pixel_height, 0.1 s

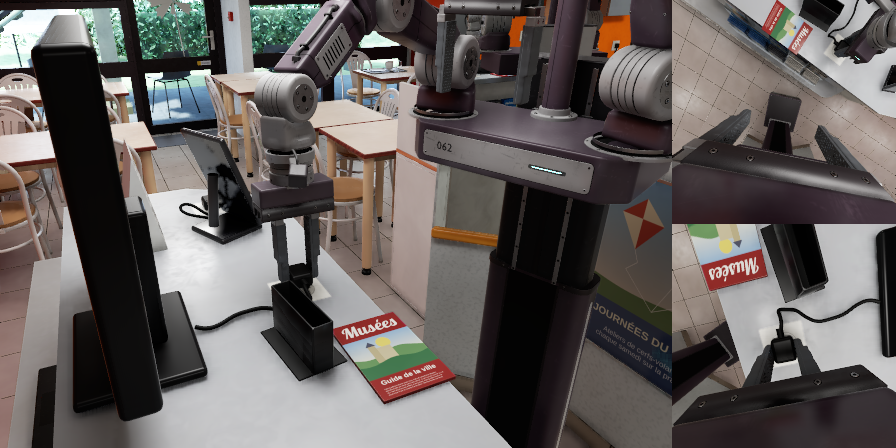R -61 399 690, 3 100 -8, -91 -1 -42, 35. L 201 132 732, 0 100 0, -71 0 71, 110. Camera 434, 0 42 91, 100 1 0

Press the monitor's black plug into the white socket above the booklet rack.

R298271033501500500490 L480088301
